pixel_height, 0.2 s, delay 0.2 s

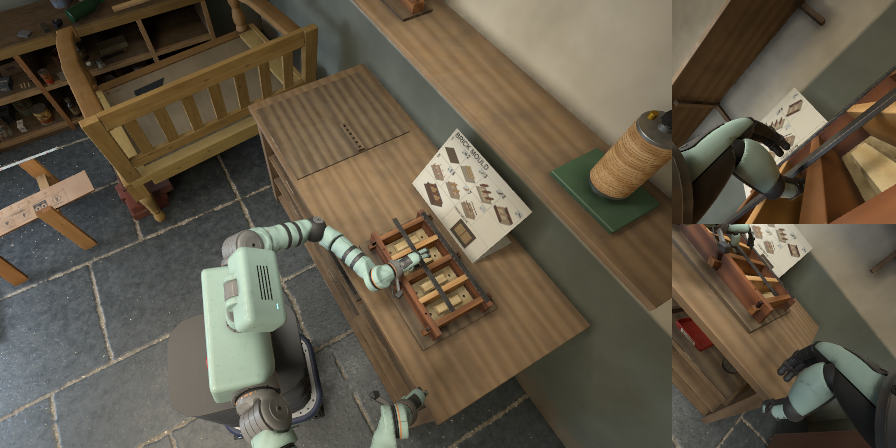R 213 1245 126, -1 100 1, 84 0 55, 36, tips 13 15 105, 17 63 105, 4 64 106. L 307 1286 586, 62 71 34, -57 70 -43, 41, tips 12 -13 104, 18 -66 106, 4 -66 105. Base. Camera 1388, 0 87 50, 100 0 0

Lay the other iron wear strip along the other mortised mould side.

R409399143500500500501t500500500i500499501m500500500 L422260098487506531491t500496500i500504500m500503500 B500500500
